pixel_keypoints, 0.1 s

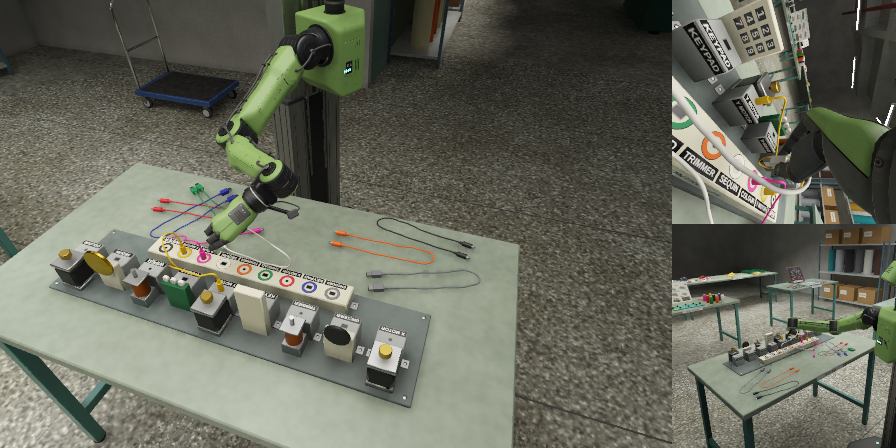R -286 47 977, -63 43 65, -43 50 -75, 2, tips 13 34 125, 16 58 126, 6 46 62, -10 43 56. Base. Camera 796, -1 -75 -66

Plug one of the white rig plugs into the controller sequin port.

R408501516386528515381534521t503513496i502487495m500500500r500500500 B500500500
